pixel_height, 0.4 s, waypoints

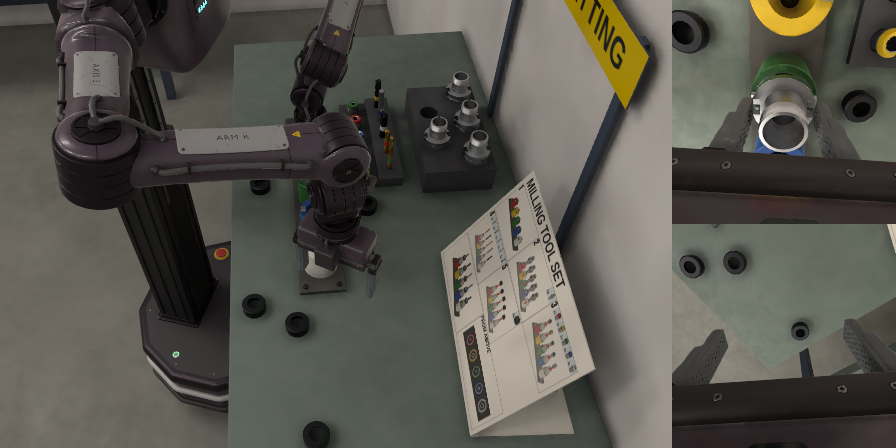R -6 864 596, -1 100 0, 90 1 -44, 110. L -61 1049 1033, 0 100 0, 100 0 7, 57. Base. Camera 1174, -1 78 63, 100 1 0

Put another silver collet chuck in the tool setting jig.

R336275310500500500500 L311154150499502500500 B500500500
